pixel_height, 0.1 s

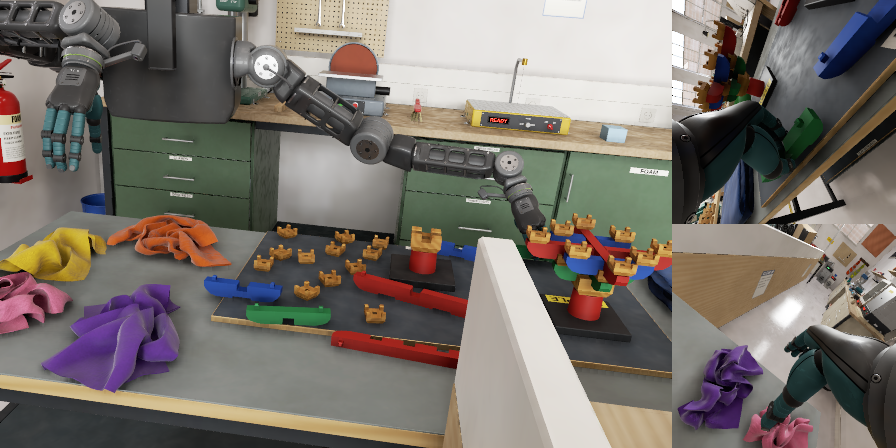R -391 244 928, 0 100 0, 2 0 -100, 96, tips 15 -12 123, 21 106 124, 4 106 125, -13 107 122. L 529 510 1311, 50 86 -6, 12 0 99, 16, tips 15 -29 124, 24 -59 125, 7 -60 125, -10 -40 63. Base. Camera 549, 2 34 94, 100 -7 0

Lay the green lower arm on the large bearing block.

R083153304 L536238075500500500485t502492498i499505499m500502499r500500497 B500500500
